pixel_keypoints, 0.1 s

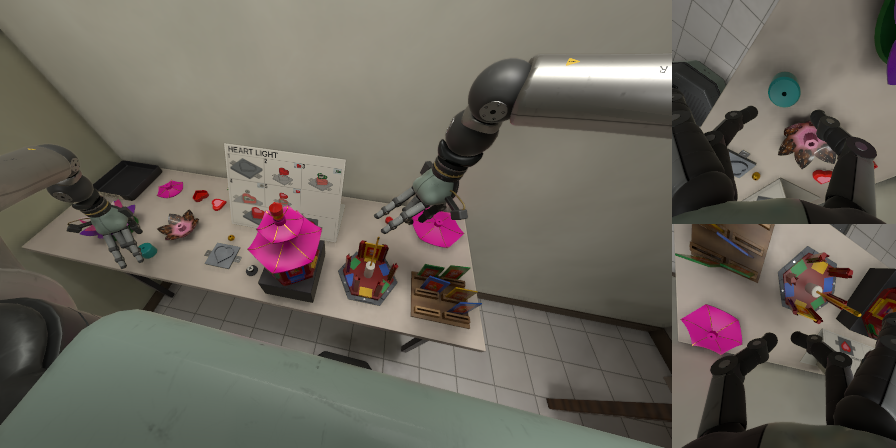R 203 -13 562, -10 60 79, -96 16 -25, 15, tips 0 -17 144, 23 102 129, 0 16 146, -23 101 131. L -662 51 746, 1 61 79, -42 -71 56, 62, tips 0 41 145, 23 -103 129, 0 -39 147, -23 -103 129. Base. Head 13 53. Camera 1498, 0 -59 -81

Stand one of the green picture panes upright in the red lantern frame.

R616452511599502507583498520t500499500i500500501m500500500r500502499 L272487500t500500500i500501500m500500500r500501500 B500500500
